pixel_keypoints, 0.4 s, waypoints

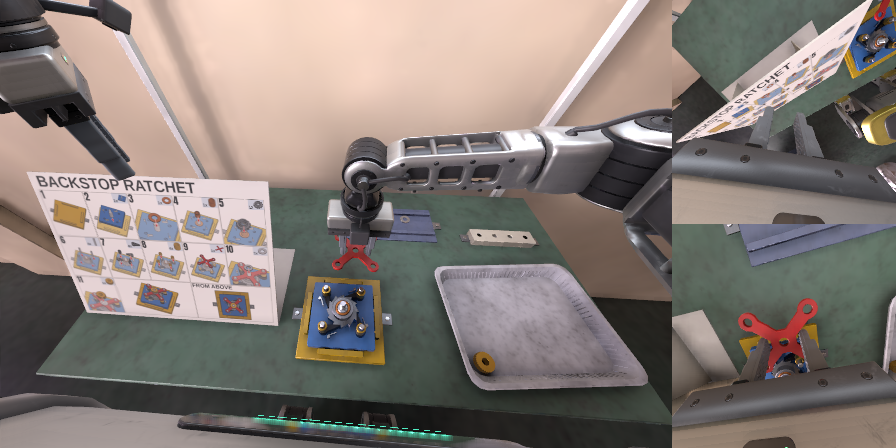R 42 52 475, 0 64 77, 100 5 -4, 41. L -282 -80 290, 0 64 77, 63 60 -50, 30. Base. Head 4 50. Camera 501, 0 -64 -77

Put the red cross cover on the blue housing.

R511544347495595378522597378 L181233500 B500500500 E499500
